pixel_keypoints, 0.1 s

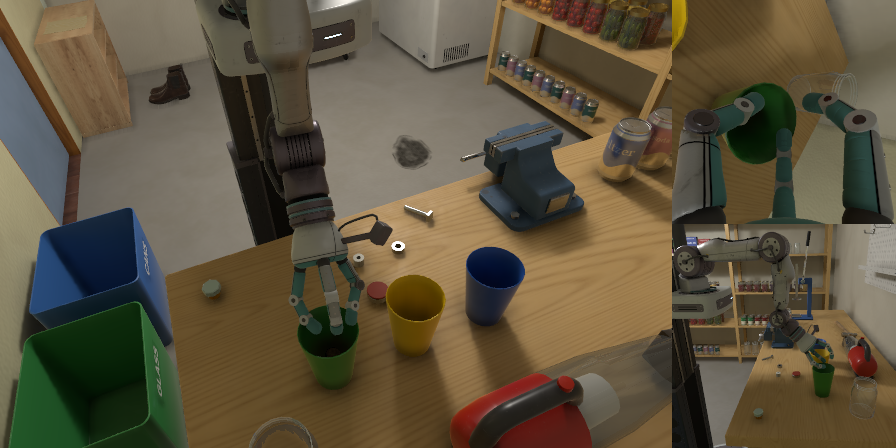R -3 124 559, 21 98 -6, -79 13 -60, 37, tips 0 -26 123, 21 12 123, -22 13 123. Camera 609, -7 -72 -69

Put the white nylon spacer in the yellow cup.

R479464538516586543481604539t500500500i500500500m500500500
